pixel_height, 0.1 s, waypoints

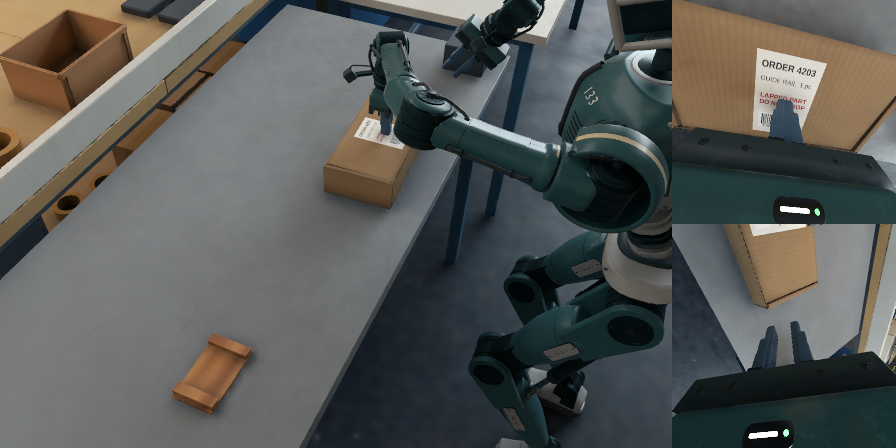R 258 871 1334, -54 81 23, -74 -58 32, 20. L 105 960 1227, 0 100 1, 40 0 92, 0. Base. Camera 1046, -1 72 70, 100 1 0

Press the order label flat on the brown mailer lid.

R452067175501500501500 L385129082500500500500 B500500500
